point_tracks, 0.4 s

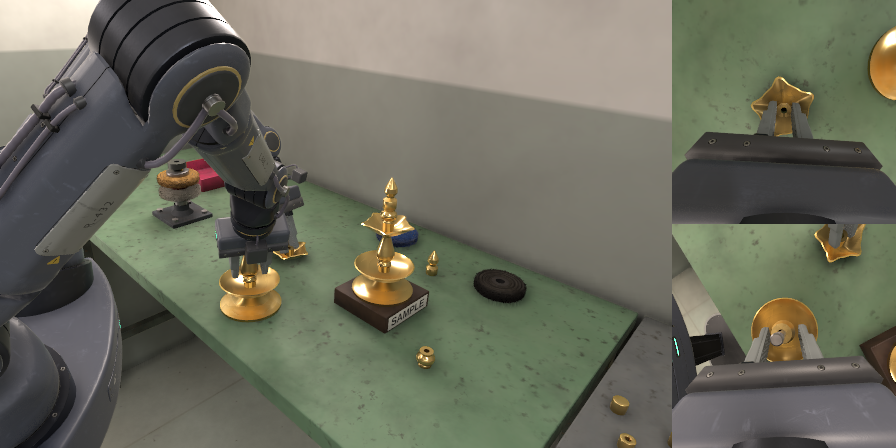R -151 77 833, -18 63 76, 94 -11 32, 40. L -103 47 1033, 25 95 18, -65 30 -69, 21. Base. Camera 510, 4 -90 -43
0: (252.0, 224.2, 0.743)
1: (231.4, 269.6, 0.824)
2: (265.8, 264.7, 0.843)
10: (272.4, 191.4, 1.012)
11: (280.8, 247.6, 1.019)
12: (294.2, 241.4, 1.047)
base: (0.000, 0.000, 0.000)

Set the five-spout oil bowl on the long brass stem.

0: (252.3, 223.8, 0.737)
1: (231.7, 269.6, 0.818)
2: (266.3, 264.7, 0.837)
10: (272.1, 189.0, 1.008)
11: (284.0, 243.9, 1.022)
12: (290.7, 240.8, 1.036)
